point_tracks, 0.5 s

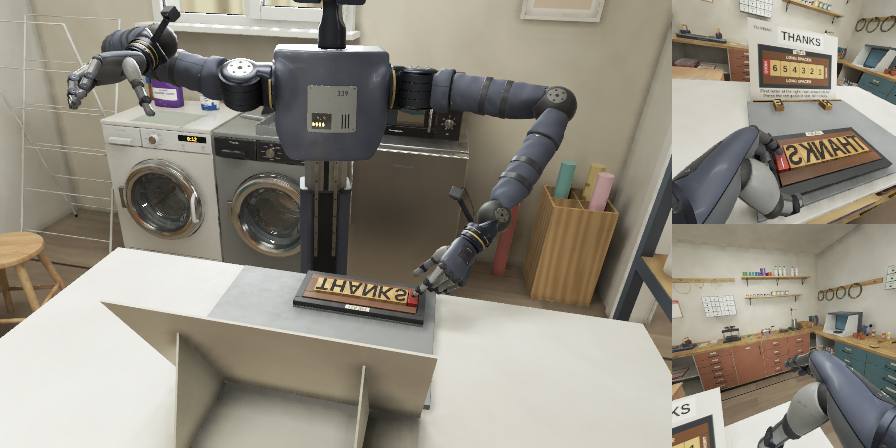R -388 -213 836, 24 91 -35, -75 -6 -66, 96, tips 15 -12 123, 21 106 124, 4 106 125, -13 107 122, -28 104 102. L 177 125 1034, -72 55 43, 21 -42 88, 41, tips 15 -9 124, 12 -87 126, 6 -44 74, -10 -41 66, -22 -39 60. Base. Camera 627, 3 -89 -45
0: (109.7, 49.1, 0.878)
1: (147.8, 109.2, 0.874)
2: (78.1, 94.1, 0.798)
3: (0.015, -0.012, 0.123)
4: (0.021, 0.106, 0.124)
5: (0.004, 0.106, 0.125)
6: (-0.013, 0.107, 0.122)
7: (-0.028, 0.104, 0.102)
10: (462.2, 251.6, 0.982)
11: (417.1, 273.0, 1.061)
12: (415.4, 287.9, 1.007)
13: (0.015, -0.009, 0.124)
14: (0.012, -0.087, 0.126)
15: (0.006, -0.044, 0.074)
16: (-0.010, -0.041, 0.066)
17: (-0.022, -0.039, 0.060)
base: (0.000, 0.000, 0.000)

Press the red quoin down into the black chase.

0: (109.6, 49.0, 0.878)
1: (147.8, 109.1, 0.874)
2: (78.1, 94.0, 0.798)
10: (462.4, 249.7, 0.980)
11: (417.3, 271.3, 1.059)
12: (415.6, 286.0, 1.006)
13: (0.016, -0.009, 0.124)
14: (0.015, -0.085, 0.126)
16: (-0.010, -0.040, 0.065)
17: (-0.021, -0.039, 0.060)
